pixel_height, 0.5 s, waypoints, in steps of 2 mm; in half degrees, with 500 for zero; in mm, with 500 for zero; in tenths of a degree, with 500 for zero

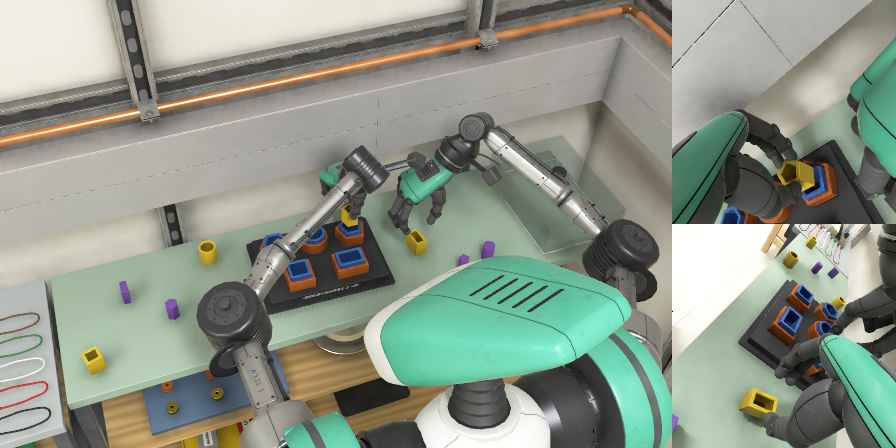R 158 1079 1021, 0 100 0, -94 0 -35, 38, tips 15 20 124, 23 74 126, 6 74 125, -10 40 66, -21 39 60. L 27 1051 1037, -1 100 1, 32 1 -95, 20, tips 15 -28 124, 25 -63 125, 7 -63 126, -10 -43 56, -22 -42 51. Base. Camera 1975, 0 73 69, 100 0 0

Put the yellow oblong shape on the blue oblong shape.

R417227441500487500500t500500500i500500500m500500500r500500500l500500500 L349206462500499500485t503472490i496514495m499515494r500500500l501501501 B500500500
